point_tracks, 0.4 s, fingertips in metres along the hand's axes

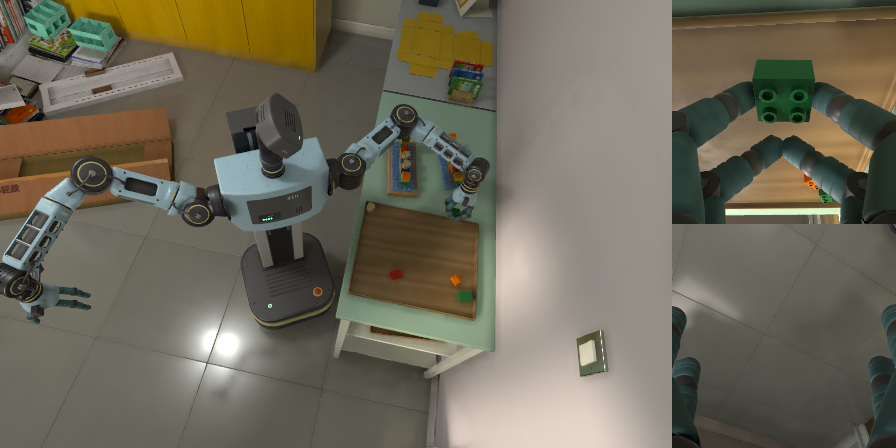R -779 237 1112, -5 48 88, 95 -25 19, 112, tips 19 -66 131, 19 66 131, -19 66 131, -19 -66 131. L 453 -34 1487, -12 67 73, 96 26 -7, 26, tips 19 21 130, 19 -21 131, -19 -7 127, -19 5 127. Base. Camera 1358, 5 -48 -88
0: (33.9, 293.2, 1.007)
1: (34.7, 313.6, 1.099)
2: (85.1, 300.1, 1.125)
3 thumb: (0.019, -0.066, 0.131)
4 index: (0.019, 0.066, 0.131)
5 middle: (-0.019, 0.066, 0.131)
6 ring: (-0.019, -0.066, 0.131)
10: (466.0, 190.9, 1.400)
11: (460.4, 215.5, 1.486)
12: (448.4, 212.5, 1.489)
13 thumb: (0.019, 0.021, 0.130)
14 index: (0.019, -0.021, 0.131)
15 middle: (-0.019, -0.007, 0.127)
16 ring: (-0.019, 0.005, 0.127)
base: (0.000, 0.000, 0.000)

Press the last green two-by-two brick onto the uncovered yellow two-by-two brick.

0: (33.9, 293.3, 1.007)
1: (34.7, 313.6, 1.099)
2: (85.1, 300.1, 1.125)
10: (469.8, 163.8, 1.443)
11: (463.6, 188.4, 1.531)
12: (455.8, 187.5, 1.531)
13 thumb: (0.019, 0.010, 0.127)
14 index: (0.019, -0.002, 0.124)
15 middle: (-0.019, -0.003, 0.125)
16 ring: (-0.019, 0.003, 0.125)
